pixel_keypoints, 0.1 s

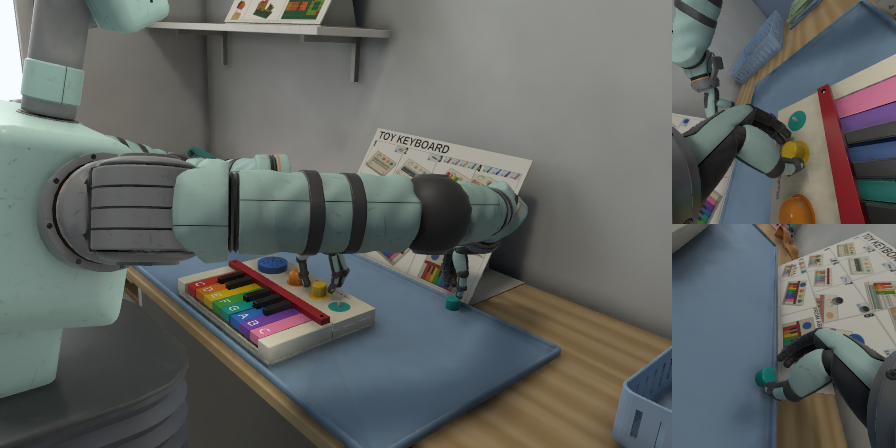R 216 114 1032, -4 95 32, -17 -32 93, 34, tips 13 16 104, 18 62 105, 3 63 105. L -28 103 983, -3 95 32, -94 -14 32, 32, tips 13 -17 104, 18 -62 106, 3 -61 105. Base. Camera 474, 4 -95 -32

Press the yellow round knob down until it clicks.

R624499500621600502612584497t500500500i500500499m500499501 L484483499470578498496585499t500498500i500502500m500501500 B500500500
